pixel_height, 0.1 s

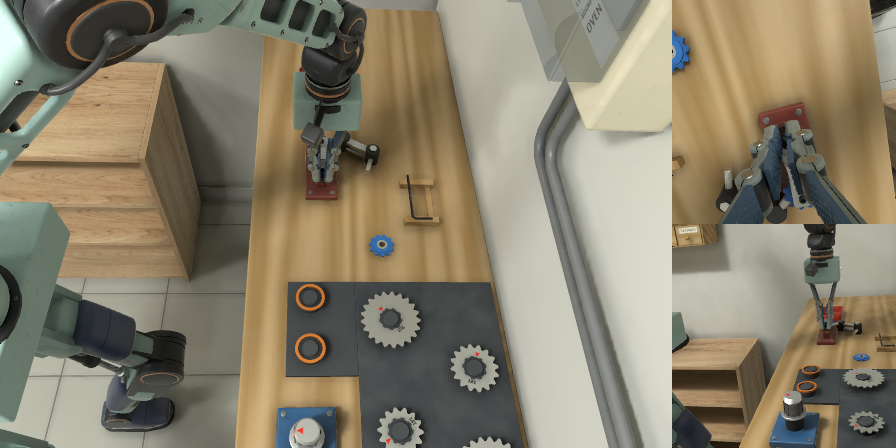R 20 702 566, 0 100 0, -100 0 -3, 7. Base. Camera 769, 5 84 55, 100 -6 0

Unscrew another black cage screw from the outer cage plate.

R323168068500480500493 B500500500
